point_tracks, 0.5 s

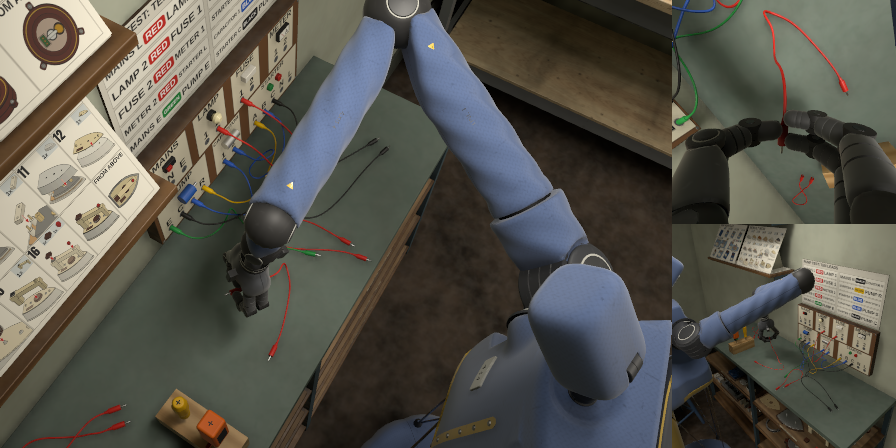R -210 144 1416, -28 41 87, 47 85 -24, 2, tips 0 -14 159, 15 9 161, -15 12 160. Base. Camera 1489, 7 -48 -87
0: (248.0, 269.8, 1.311)
1: (237.0, 284.3, 1.419)
2: (241.3, 292.9, 1.413)
3: (0.000, -0.014, 0.159)
4: (0.015, 0.009, 0.161)
5: (-0.015, 0.012, 0.160)
base: (0.000, 0.000, 0.000)

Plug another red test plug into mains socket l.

0: (225.8, 227.7, 1.299)
1: (218.5, 243.6, 1.408)
2: (216.5, 252.0, 1.400)
3: (0.000, -0.003, 0.152)
4: (0.015, -0.001, 0.155)
5: (-0.015, 0.004, 0.156)
